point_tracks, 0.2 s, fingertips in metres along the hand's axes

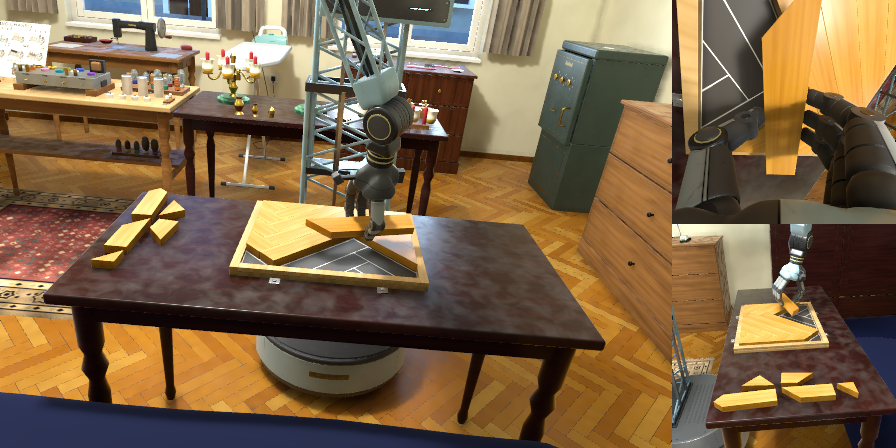R 72 -4 1213, -13 75 64, -21 -65 73, 46, tips 0 -36 176, 30 34 178, 0 34 178, -30 34 178. Camera 612, 8 -90 -43
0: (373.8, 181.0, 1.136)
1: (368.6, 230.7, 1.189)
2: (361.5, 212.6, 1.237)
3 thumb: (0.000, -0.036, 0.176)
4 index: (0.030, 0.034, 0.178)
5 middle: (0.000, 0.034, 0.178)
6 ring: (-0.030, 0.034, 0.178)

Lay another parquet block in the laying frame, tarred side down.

0: (359.2, 186.4, 1.122)
1: (352.2, 233.4, 1.183)
2: (341.9, 219.1, 1.214)
3 thumb: (0.000, -0.022, 0.172)
4 index: (0.030, 0.027, 0.176)
5 middle: (0.000, 0.026, 0.176)
6 ring: (-0.030, 0.026, 0.176)
